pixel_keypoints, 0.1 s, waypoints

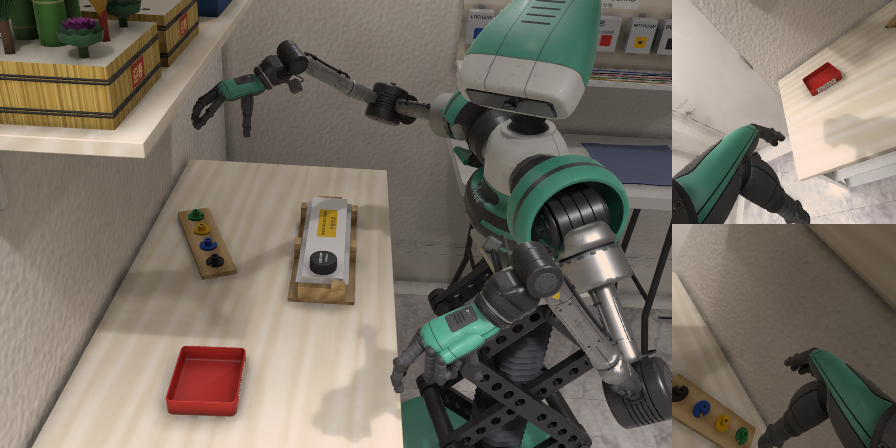R -254 -215 1473, -39 80 46, -85 -11 -52, 96, tips 15 -12 123, 21 106 124, 4 106 125, -13 107 122, -28 104 102. L 148 223 953, -4 86 51, 99 -4 15, 96, tips 15 12 123, 24 -105 124, 6 -106 125, -10 -40 67, -22 -39 60. Base. Camera 864, 4 -86 -51

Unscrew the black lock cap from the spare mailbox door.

R414275536432351530383346547t500500500i500500500r500500500l500500500 L611629500638722500562731500t500500500i499500500m500500500r499500500l501500501 B500501500
